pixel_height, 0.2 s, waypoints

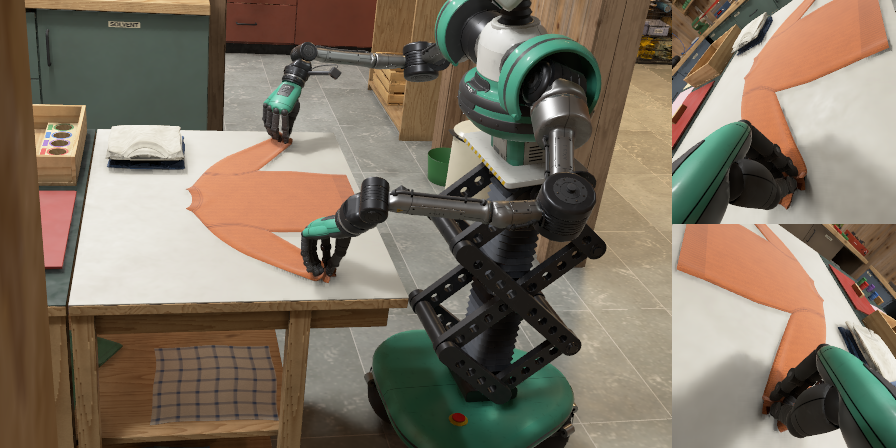R -60 839 2096, -1 100 -3, -43 -4 -90, 0, tips 15 38 124, 22 50 126, 4 49 125, -12 47 122, -28 49 110. L 54 836 1453, -2 100 3, 70 4 -71, 0, tips 15 -40 125, 22 -51 126, 3 -50 125, -12 -47 122, -28 -49 110. Base. Camera 855, 4 46 89, 100 -9 0

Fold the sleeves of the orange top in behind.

R283138014499500500500t504532484i496480490m501492496r500500500l500500500 L326260031500499500501t505466483i496520491m502509495r500499500l500500500
